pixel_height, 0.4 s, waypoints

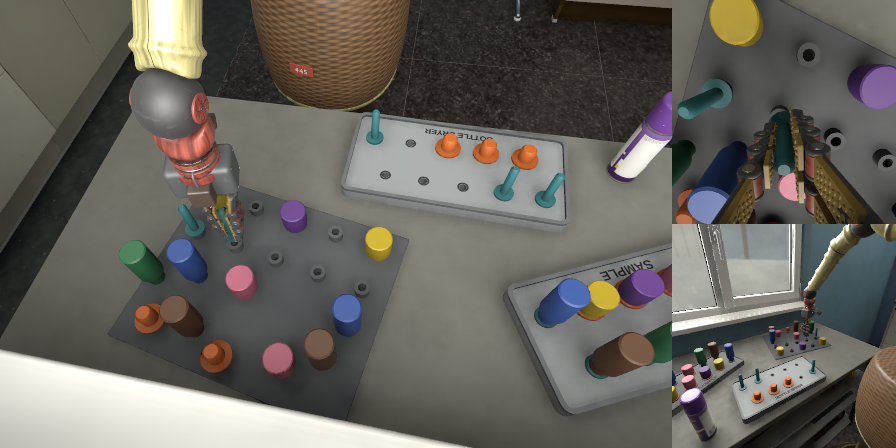R -208 629 371, 0 100 -1, 100 0 8, 13. Base. Camera 711, -4 86 51, 100 4 0

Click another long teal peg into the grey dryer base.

R275199112501497500496 B500500500
